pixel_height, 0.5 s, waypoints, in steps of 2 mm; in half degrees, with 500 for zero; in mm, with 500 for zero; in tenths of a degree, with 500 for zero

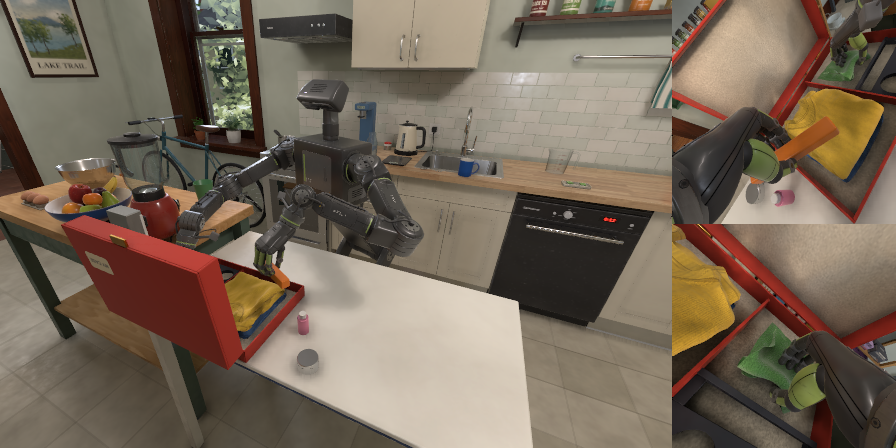R -488 638 785, 2 100 2, -35 3 -94, 36, tips 15 21 124, 21 72 125, 4 72 125, -12 73 121, -28 75 109. L -181 498 713, -1 100 0, 81 1 58, 21, tips 16 -28 125, 21 -64 126, 5 -65 126, -12 -64 121, -27 -61 109. Base. Camera 1469, 0 45 89, 100 -1 0

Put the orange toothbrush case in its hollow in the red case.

R186287417509500496500t500500500i500500500m500500500r499500500l500501500 L270265486500500500485t501483495i499511496m500503499r500501500l500500500 B500500500
